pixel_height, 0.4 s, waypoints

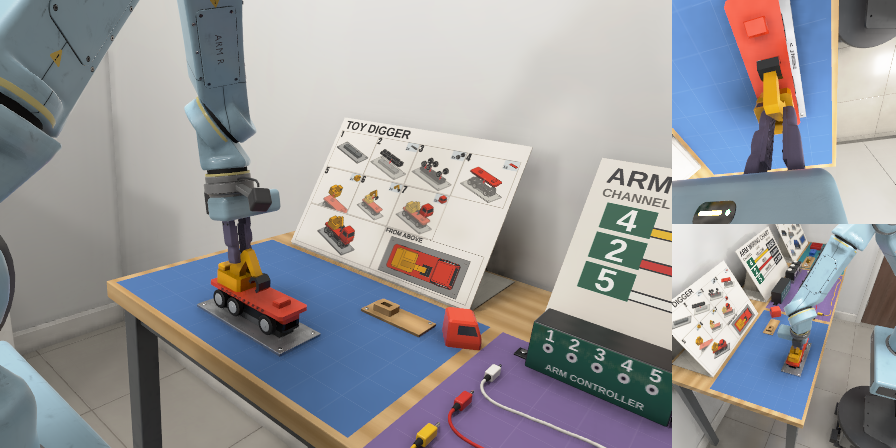R -125 271 678, 15 98 -14, -66 0 -75, 11. Camera 372, 2 30 95, 100 -7 0

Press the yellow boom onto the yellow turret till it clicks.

R236250105499501499489
